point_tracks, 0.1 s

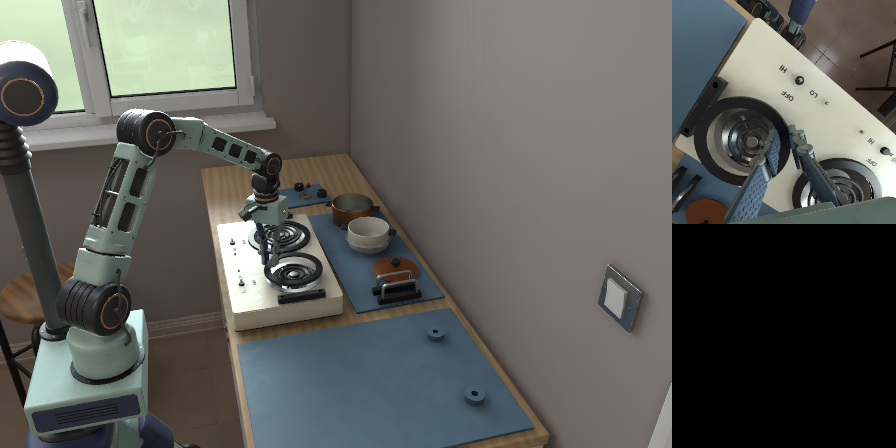R -180 92 1645, 0 88 48, -93 -18 33, 17. Base. Camera 1009, 0 -87 -49
0: (266.9, 218.0, 1.588)
1: (275.3, 258.1, 1.639)
2: (263.1, 255.4, 1.651)
base: (0.000, 0.000, 0.000)

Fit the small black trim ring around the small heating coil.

0: (267.0, 223.8, 1.601)
1: (274.0, 262.7, 1.656)
2: (264.6, 260.8, 1.664)
